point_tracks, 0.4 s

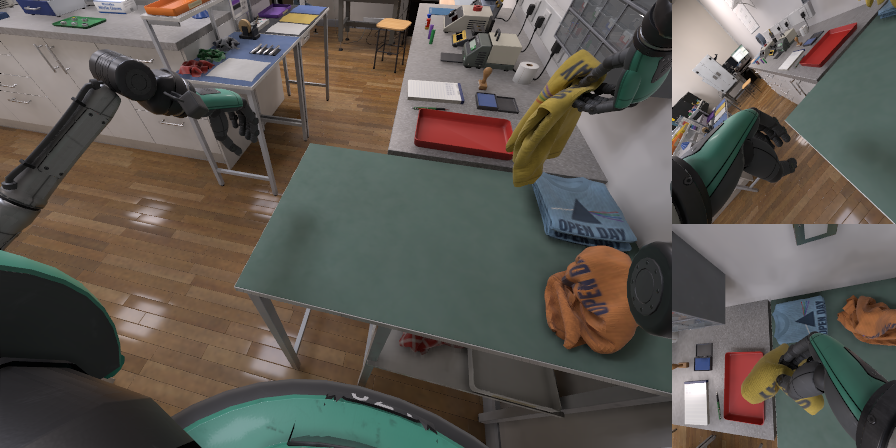R 455 -251 486, -12 -27 95, 68 68 28, 1, tips 13 42 122, 21 57 125, 4 57 125, -12 52 122, -28 54 110. L -189 -169 557, 11 51 85, -55 74 -37, 27, tips 15 -26 125, 21 -67 125, 4 -68 125, -13 -68 121, -28 -70 109. Base. Head 15 50. Camera 1430, -1 -63 -78
0: (677.4, 63.6, 0.371)
1: (586.1, 78.3, 0.483)
2: (590.9, 87.7, 0.488)
3: (0.013, 0.042, 0.122)
4: (0.021, 0.057, 0.125)
5: (0.004, 0.057, 0.125)
6: (-0.012, 0.052, 0.122)
7: (-0.028, 0.054, 0.110)
10: (214.7, 86.5, 0.455)
11: (235.3, 148.4, 0.549)
12: (250.7, 134.1, 0.566)
13: (0.015, -0.026, 0.125)
14: (0.021, -0.067, 0.125)
15: (0.004, -0.068, 0.125)
16: (-0.013, -0.068, 0.121)
17: (-0.028, -0.070, 0.109)
base: (0.000, 0.000, 0.000)
head: (0.263, 0.872)

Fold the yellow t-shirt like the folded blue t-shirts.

0: (688.7, 77.6, 0.370)
1: (601.3, 85.7, 0.481)
2: (604.3, 96.1, 0.487)
3: (0.018, 0.066, 0.110)
4: (0.020, 0.041, 0.118)
5: (0.005, 0.050, 0.122)
7: (-0.027, 0.054, 0.110)
10: (214.6, 86.5, 0.455)
11: (235.2, 148.5, 0.549)
12: (250.7, 134.1, 0.566)
13: (0.015, -0.025, 0.125)
16: (-0.013, -0.067, 0.121)
17: (-0.027, -0.069, 0.109)
